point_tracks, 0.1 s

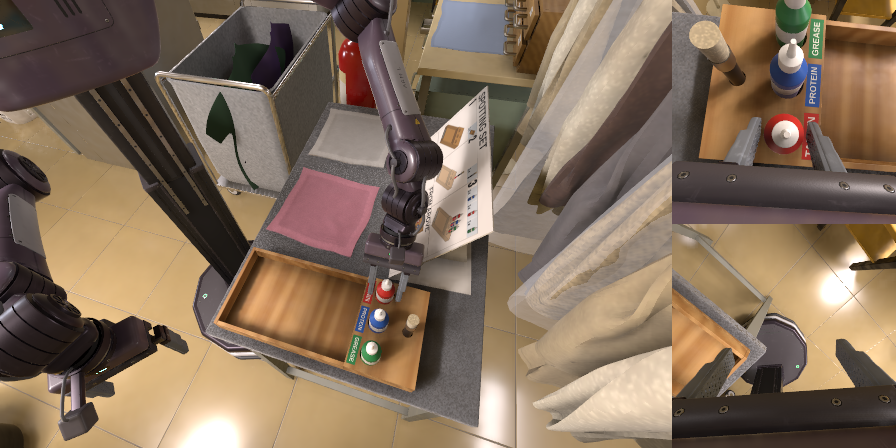R -310 232 495, 6 56 83, -85 46 -25, 110. L 105 143 651, -10 88 46, -95 -21 21, 48. Base. Camera 701, -6 -56 -83
0: (91.2, 350.4, 0.396)
1: (183.3, 343.9, 0.511)
2: (102.3, 390.1, 0.479)
10: (394.8, 241.9, 0.596)
11: (368.7, 285.9, 0.658)
12: (400.4, 294.3, 0.644)
base: (0.000, 0.000, 0.000)

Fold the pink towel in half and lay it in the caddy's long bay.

0: (94.5, 344.8, 0.399)
1: (185.3, 339.7, 0.514)
2: (104.9, 385.7, 0.481)
10: (395.7, 239.1, 0.593)
11: (369.3, 283.5, 0.655)
12: (401.2, 291.9, 0.640)
